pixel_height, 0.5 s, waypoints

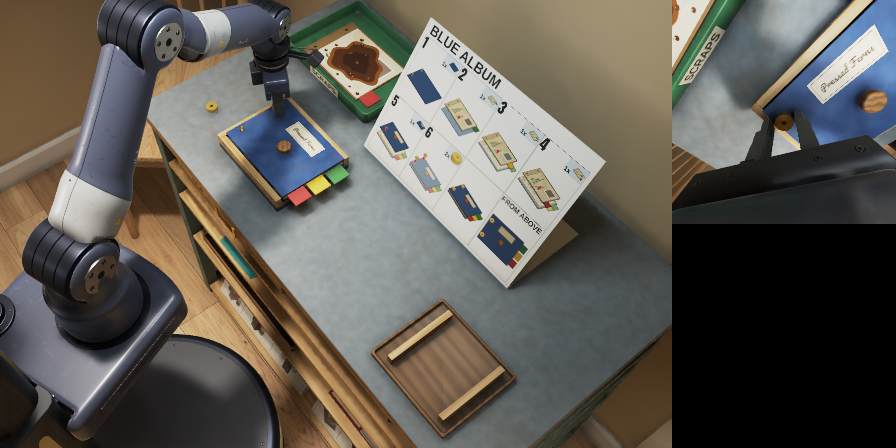R -128 1131 1010, 1 100 1, 17 1 -99, 32. Base. Camera 1196, -1 84 53, 100 1 0

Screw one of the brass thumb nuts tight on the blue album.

R277102065499364499500 B500500500
